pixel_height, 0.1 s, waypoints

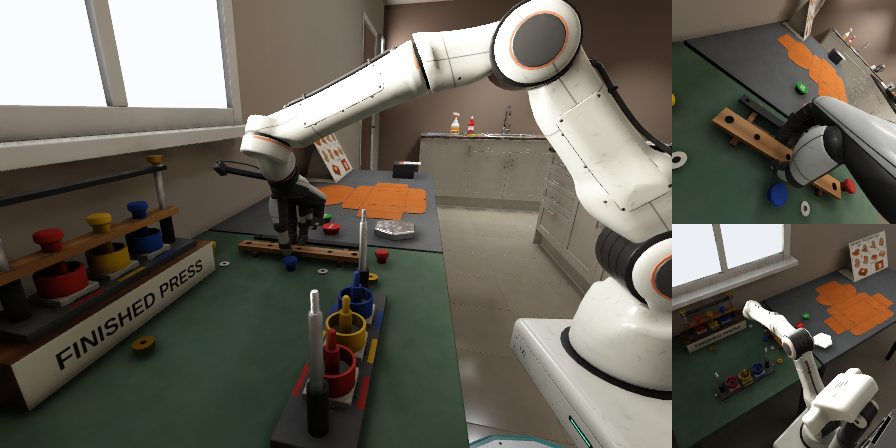R -105 308 731, 1 100 0, 24 0 97, 31, tips 22 39 176, 34 91 178, 9 92 178, -13 58 84, -30 57 76. Base. Camera 337, 0 33 95, 100 0 0

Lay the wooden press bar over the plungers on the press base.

R291243033501499501485t502518495i499492498m500491497r499501498l500500498 B500500500
